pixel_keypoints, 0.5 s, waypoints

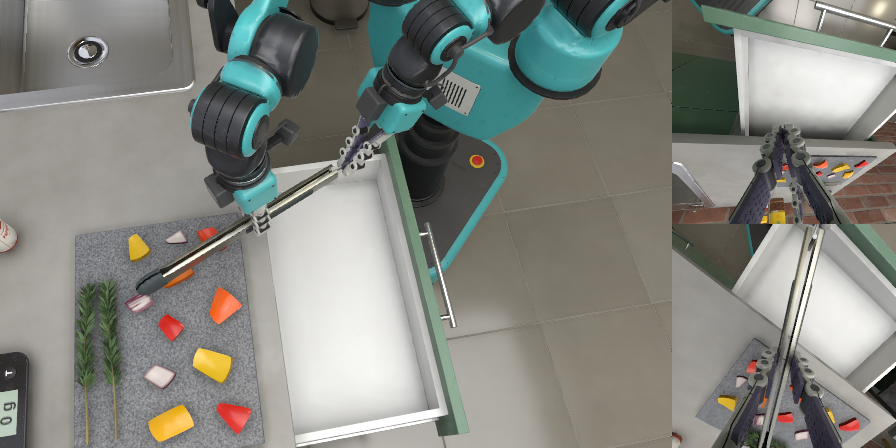R -120 -10 802, -4 39 92, 59 75 -29, 18. L 23 -97 851, -39 55 73, 53 79 -31, 4. Camera 1741, 4 -39 -92

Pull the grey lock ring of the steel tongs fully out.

R410432500415481497423496503 L554321503522408504516395502
